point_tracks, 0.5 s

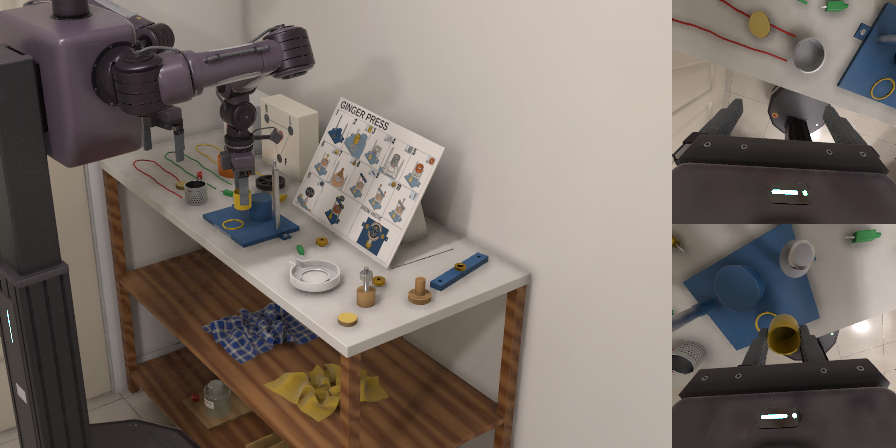R -223 -67 2271, 0 90 44, 29 42 -86, 40. L -434 -184 2401, 0 90 44, 77 28 -57, 110. Base. Camera 1040, 0 -90 -44
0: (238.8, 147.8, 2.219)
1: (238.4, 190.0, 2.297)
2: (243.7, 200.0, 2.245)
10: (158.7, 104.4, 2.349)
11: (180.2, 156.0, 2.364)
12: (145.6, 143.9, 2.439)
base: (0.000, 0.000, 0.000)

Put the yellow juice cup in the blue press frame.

0: (228.3, 156.8, 2.259)
1: (226.6, 198.6, 2.334)
2: (235.1, 207.2, 2.289)
10: (158.9, 104.5, 2.349)
11: (180.3, 156.1, 2.364)
12: (145.7, 144.0, 2.439)
